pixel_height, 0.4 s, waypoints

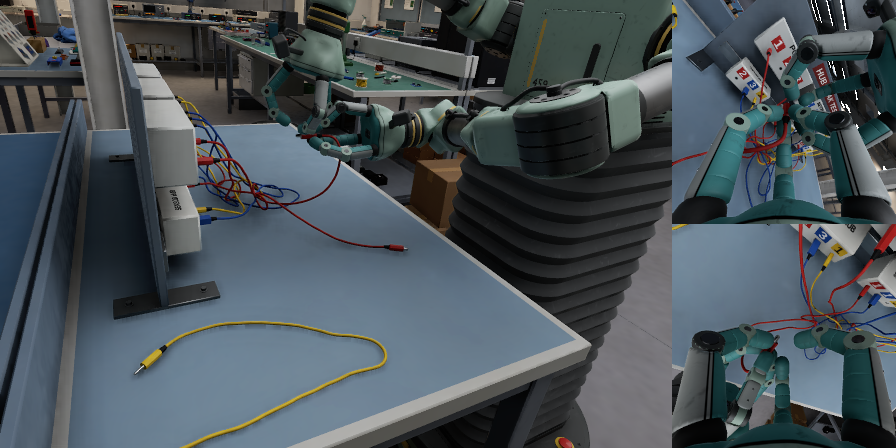R -50 183 685, -23 97 -8, -45 -3 89, 28, tips 0 -21 133, 18 10 133, -22 10 134. L -18 195 687, -95 7 -30, -7 -100 -2, 5, tips 0 14 146, 9 -4 146, -7 -4 146. Base. Camera 384, 4 46 89, 100 -8 0

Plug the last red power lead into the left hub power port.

R294096241500500500498t500500500i500500500m504500499 L315137189500500500495t500490495i490508493m508508494 B500500500
